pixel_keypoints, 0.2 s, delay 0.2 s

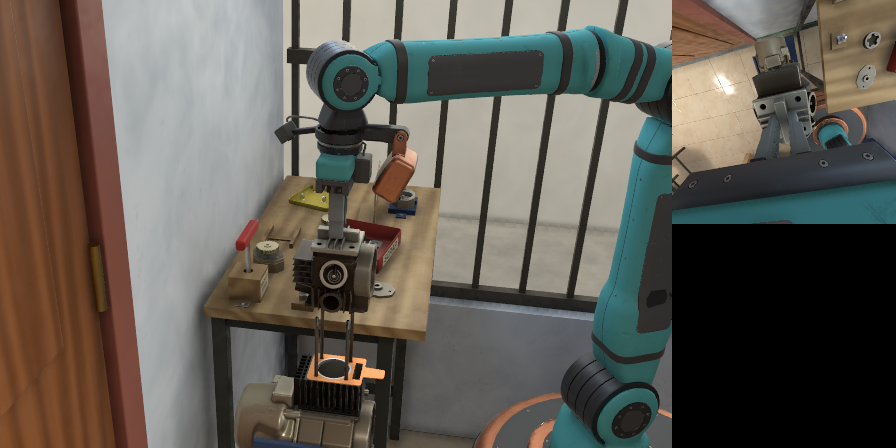R 2 4 1094, -3 91 42, 18 -41 90, 14. Base. Camera 712, 3 -91 -42

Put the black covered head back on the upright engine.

R502397498498517504500508493 B500500500
